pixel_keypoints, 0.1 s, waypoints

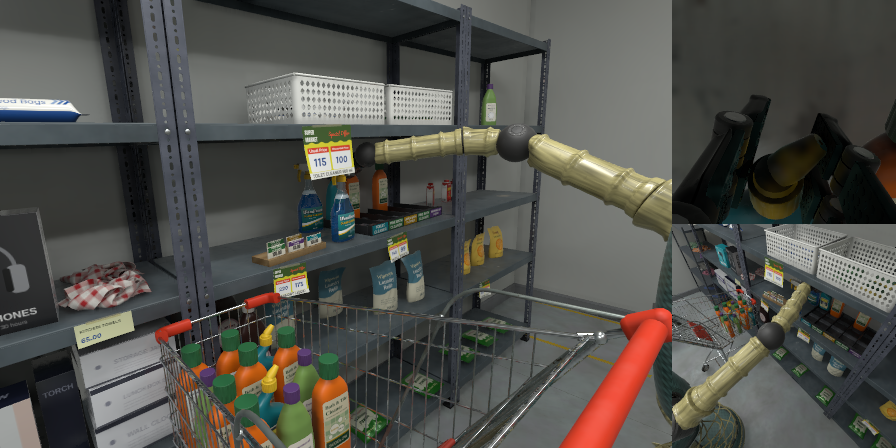R -6 -207 1545, -50 17 85, 86 12 49, 32. Base. Camera 709, -4 -98 -21

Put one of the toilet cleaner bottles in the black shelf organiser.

R513410500495422505500424495 B500500500
